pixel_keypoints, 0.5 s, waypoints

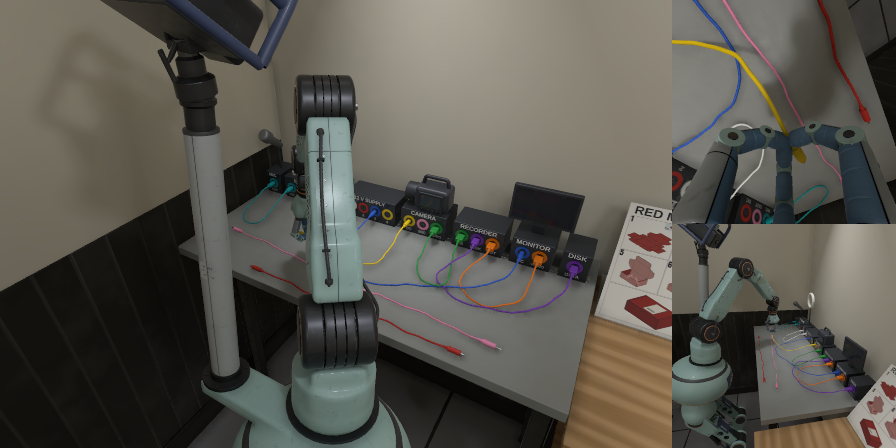R -77 38 1232, -2 80 60, -99 -12 12, 0, tips 0 0 131, 10 8 131, -8 5 130. Base. Camera 786, -4 -84 -54

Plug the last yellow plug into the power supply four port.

R495459515503512513495506525t500516486i479486480m520488481
